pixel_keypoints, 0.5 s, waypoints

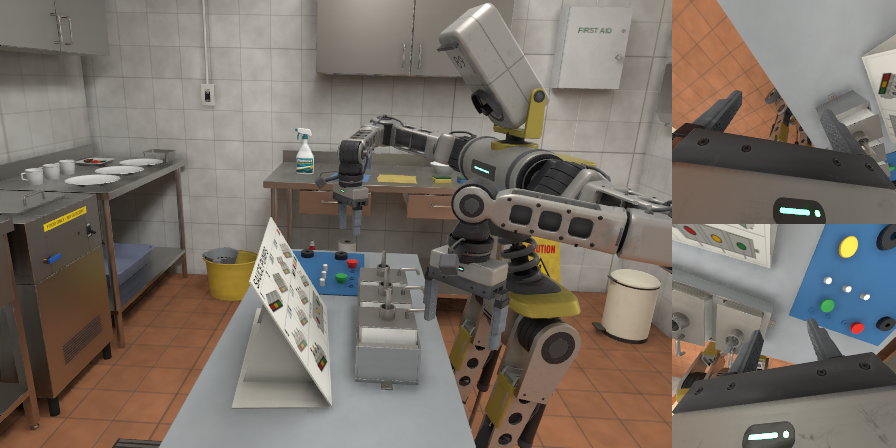R 36 11 1319, -2 96 28, -50 -25 83, 62. L 202 165 775, -3 96 29, -67 -23 70, 110. Base. Camera 607, 2 -96 -29

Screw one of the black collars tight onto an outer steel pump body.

R479461580492520600466517557 L631547500590629501659674500 B501500500
